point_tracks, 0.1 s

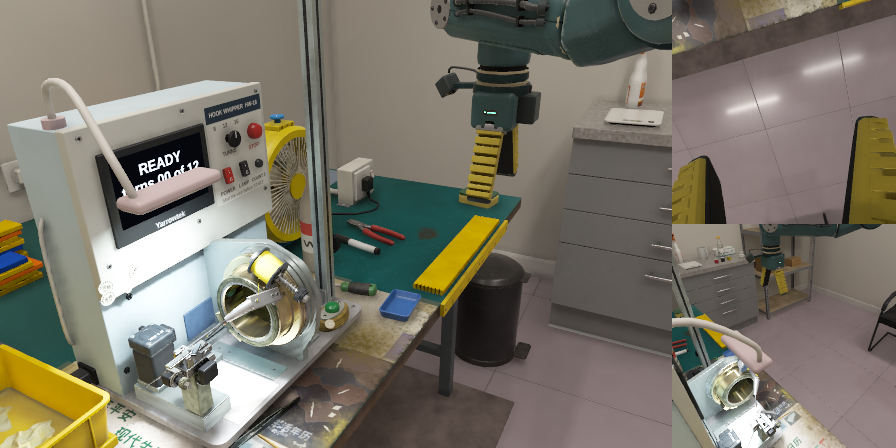R 216 -50 732, 4 91 40, 53 -36 77, 92. Camera 1336, -4 -91 -40
0: (499.3, 98.3, 0.683)
1: (479.1, 199.8, 0.689)
2: (503.5, 174.3, 0.775)

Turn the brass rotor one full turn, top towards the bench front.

hold
